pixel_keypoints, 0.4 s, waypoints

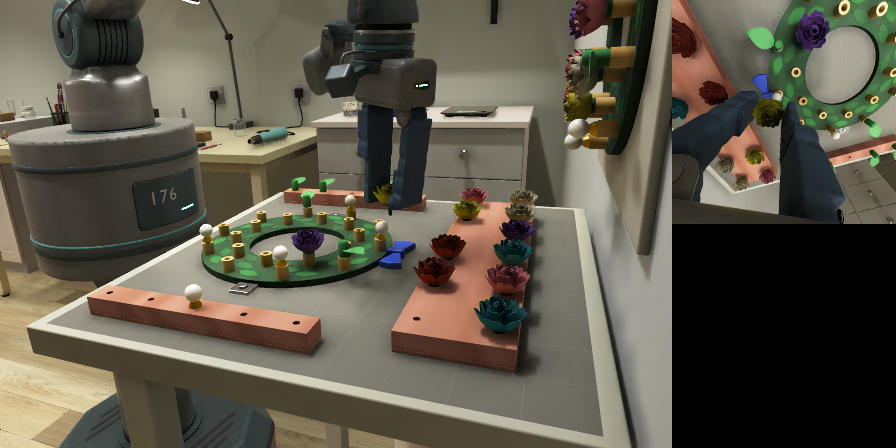R 51 -37 585, 1 93 37, -56 -31 77, 33. Camera 1024, -5 -95 -31

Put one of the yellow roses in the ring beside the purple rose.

R499315503512481507486464498
